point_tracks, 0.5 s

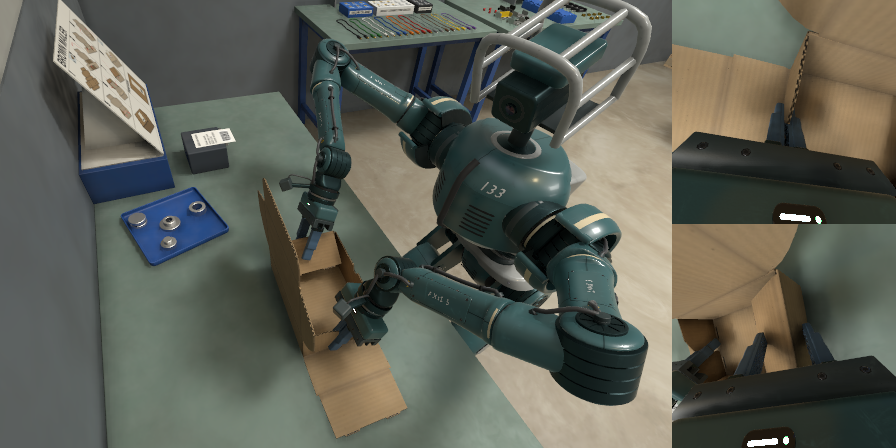R -76 57 862, -34 90 26, -39 -39 84, 51. L -3 237 750, -52 71 47, -37 -68 63, 2. Base. Camera 717, 9 -70 -71
0: (319.4, 199.7, 0.832)
1: (307.1, 254.6, 0.833)
2: (297.4, 241.1, 0.892)
10: (366.8, 304.5, 0.694)
11: (331.2, 336.3, 0.757)
12: (335.3, 346.1, 0.743)
base: (0.000, 0.000, 0.000)

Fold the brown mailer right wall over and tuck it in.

0: (326.4, 216.8, 0.829)
1: (305.9, 264.8, 0.861)
2: (297.5, 246.4, 0.902)
10: (366.6, 308.9, 0.704)
11: (331.4, 340.5, 0.766)
12: (335.0, 349.2, 0.753)
